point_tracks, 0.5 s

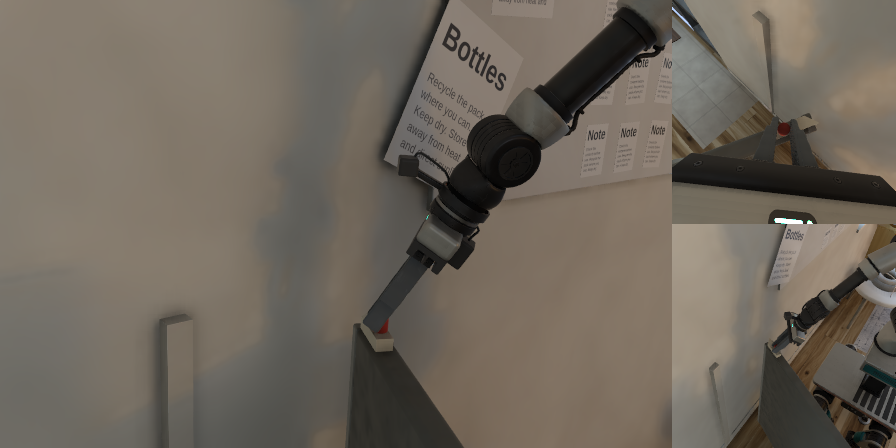R 55 123 885, -53 77 35, 26 -25 93, 21. Camera 1392, 5 -96 -27
0: (428.0, 246.9, 0.843)
1: (373.2, 320.7, 0.866)
2: (379.3, 309.3, 0.904)

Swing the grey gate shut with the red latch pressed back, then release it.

0: (383.7, 250.0, 0.820)
1: (330.7, 324.9, 0.846)
2: (333.3, 318.8, 0.865)
